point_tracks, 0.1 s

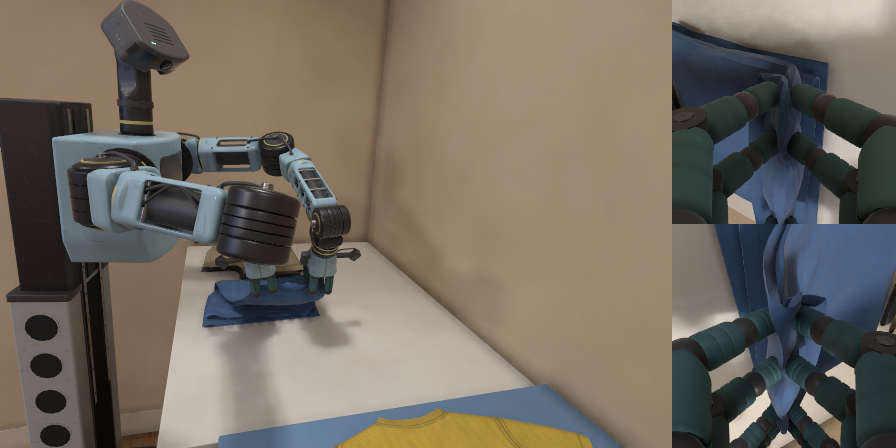R -167 150 960, 2 71 71, -21 -69 70, 3, tips 18 -9 128, 19 10 129, -19 8 128, -19 -7 128. L -52 154 998, -19 72 66, 21 69 -69, 3, tips 18 10 128, 19 -9 129, -19 -9 129, -19 8 128. Base. Camera 492, 7 -96 -26
0: (256.9, 252.8, 0.875)
1: (265.0, 289.9, 0.952)
2: (264.2, 282.1, 0.968)
3: (0.018, -0.009, 0.128)
4: (0.019, 0.010, 0.129)
5: (-0.019, 0.008, 0.128)
6: (-0.019, -0.007, 0.128)
10: (322.0, 252.7, 0.919)
11: (314.7, 289.3, 0.990)
12: (313.1, 281.8, 1.006)
13: (0.018, 0.010, 0.128)
14: (0.019, -0.009, 0.129)
15: (-0.019, -0.009, 0.129)
16: (-0.019, 0.008, 0.128)
base: (0.000, 0.000, 0.000)

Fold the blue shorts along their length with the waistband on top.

0: (256.9, 262.3, 0.869)
1: (265.0, 298.0, 0.947)
2: (264.3, 291.1, 0.961)
3: (0.018, 0.007, 0.120)
4: (0.019, -0.018, 0.112)
5: (-0.019, -0.018, 0.112)
6: (-0.019, 0.018, 0.112)
10: (322.8, 261.2, 0.912)
11: (315.4, 296.7, 0.986)
12: (314.0, 290.0, 1.000)
13: (0.018, -0.006, 0.120)
14: (0.019, 0.017, 0.112)
15: (-0.019, 0.019, 0.112)
16: (-0.019, -0.018, 0.112)
